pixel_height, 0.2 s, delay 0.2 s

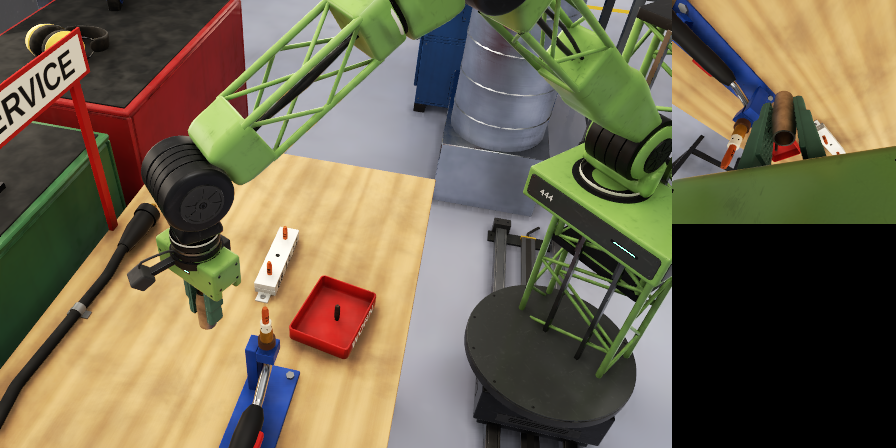R -160 688 567, -1 100 0, -79 0 61, 25. Camera 841, 3 66 75, 100 -4 0

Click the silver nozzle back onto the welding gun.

R248291224500500500475
